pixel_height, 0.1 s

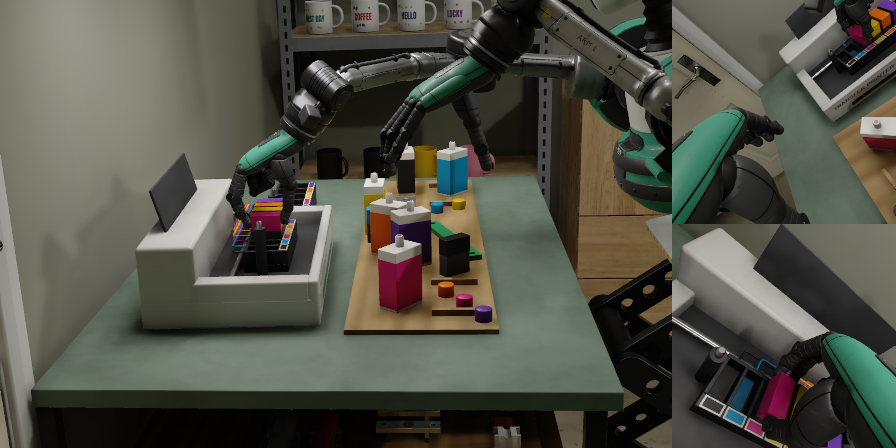R -126 415 1409, 1 100 0, -100 1 6, 40, tips 15 19 124, 24 74 125, 5 74 125, -10 43 56, -22 42 51. L 116 281 1159, 0 100 0, 100 0 -9, 96, tips 15 12 123, 21 -106 124, 4 -106 125, -13 -107 122, -28 -104 102. Base. Camera 528, -1 29 96, 100 4 0

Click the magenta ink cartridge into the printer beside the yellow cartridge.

R265216113500500500501t500499500i500500500m500501500r500500500l500500500 L436162247500500500500 B500500500
